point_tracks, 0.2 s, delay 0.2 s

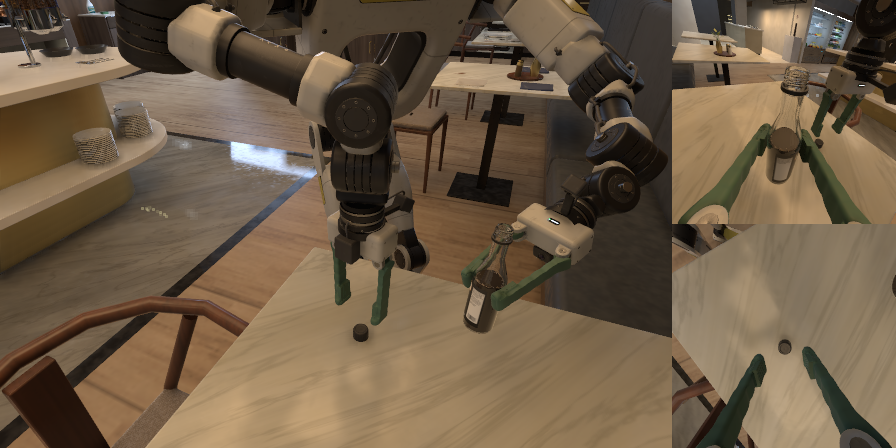R 41 132 649, 2 84 54, 77 33 -54, 58. L 217 90 567, -81 55 -20, -50 -46 74, 40. Camera 538, -2 -84 -54
0: (360.5, 243.5, 0.584)
1: (341.3, 292.3, 0.670)
2: (379.0, 312.9, 0.627)
10: (542.9, 238.8, 0.591)
11: (469.1, 273.7, 0.589)
12: (501.6, 297.7, 0.544)

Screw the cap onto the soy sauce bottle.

0: (360.5, 259.1, 0.598)
1: (341.8, 305.0, 0.684)
2: (378.6, 326.0, 0.641)
10: (543.0, 238.6, 0.591)
11: (471.6, 275.2, 0.585)
12: (498.9, 295.4, 0.548)
